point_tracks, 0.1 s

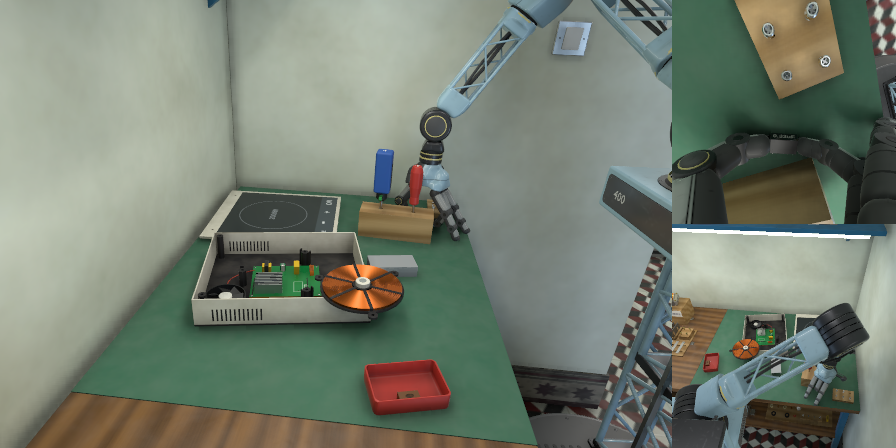R 239 -2 1309, -7 93 36, 82 26 -51, 29, tips 0 -28 157, 30 117 163, 0 25 160, -30 112 167. Base. Camera 557, 4 -90 -43
0: (426.2, 181.3, 1.266)
1: (412.3, 220.2, 1.322)
2: (428.4, 224.7, 1.297)
3: (0.000, -0.028, 0.157)
4: (0.030, 0.117, 0.163)
5: (0.000, 0.025, 0.160)
6: (-0.030, 0.112, 0.167)
base: (0.000, 0.000, 0.000)

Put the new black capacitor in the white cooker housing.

0: (427.4, 179.9, 1.263)
1: (414.6, 219.1, 1.317)
2: (425.7, 222.6, 1.300)
3: (0.000, -0.025, 0.156)
4: (0.030, 0.112, 0.168)
5: (0.000, 0.020, 0.158)
6: (-0.030, 0.105, 0.171)
